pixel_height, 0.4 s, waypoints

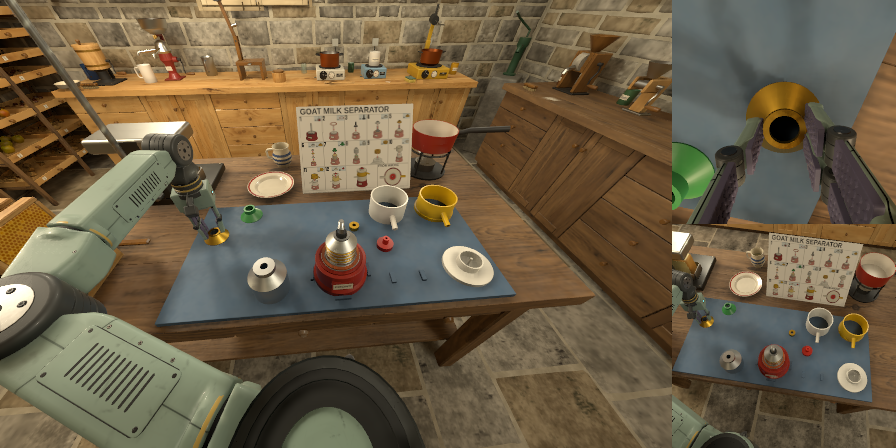R -365 477 459, 0 100 0, -94 0 -35, 33. Base. Head -5 45. Camera 529, 0 71 71, 100 0 0

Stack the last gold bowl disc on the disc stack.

R234211150500500500468
